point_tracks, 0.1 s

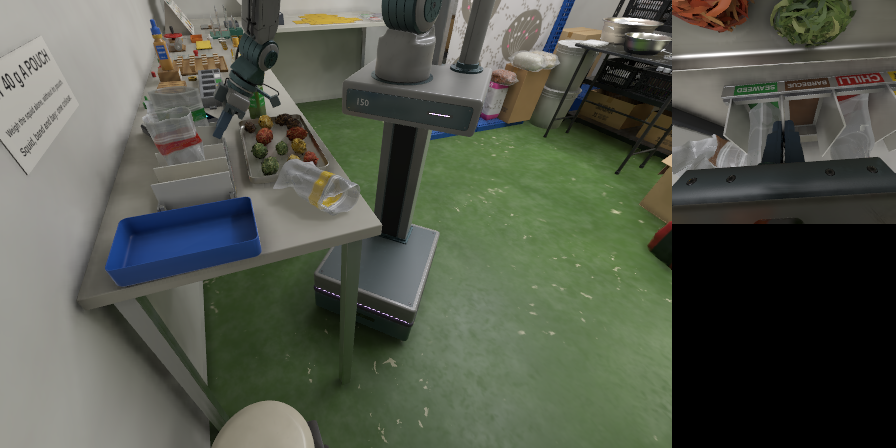R -303 -235 785, -57 74 37, 34 62 -71, 2. Base. Camera 1236, 0 -75 -66
0: (238.1, 89.4, 0.740)
1: (216.9, 129.6, 0.793)
2: (217.5, 133.1, 0.777)
base: (0.000, 0.000, 0.000)

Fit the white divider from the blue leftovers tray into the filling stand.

0: (238.5, 91.3, 0.743)
1: (217.5, 131.4, 0.795)
2: (218.1, 134.7, 0.781)
